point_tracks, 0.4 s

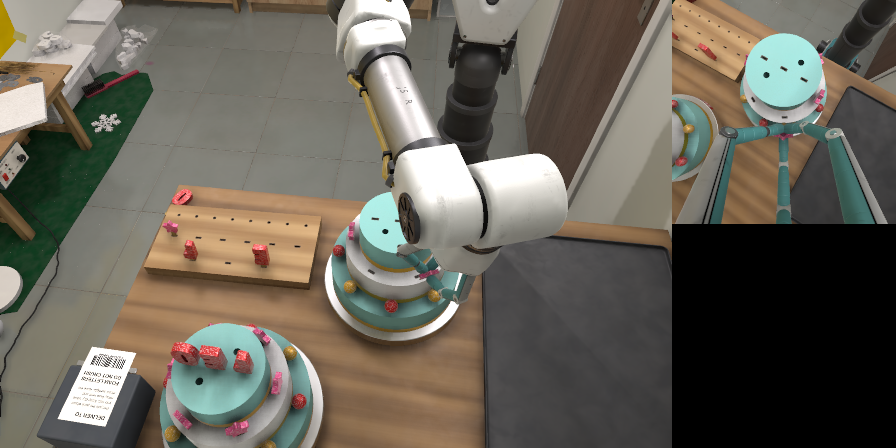R 136 68 735, -9 31 95, 98 18 3, 2, tips 0 -6 198, 4 2 199, -11 6 198. Base. Camera 1638, -4 -61 -79
0: (453.0, 247.8, 0.621)
1: (420.1, 267.9, 0.734)
2: (435.0, 270.5, 0.735)
3: (0.000, -0.006, 0.198)
4: (0.004, 0.002, 0.199)
5: (-0.011, 0.006, 0.198)
base: (0.000, 0.000, 0.000)

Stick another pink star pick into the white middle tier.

0: (450.1, 242.6, 0.630)
1: (418.4, 263.6, 0.743)
2: (431.6, 265.7, 0.744)
3: (0.000, 0.002, 0.195)
4: (-0.006, -0.004, 0.194)
5: (-0.001, 0.000, 0.194)
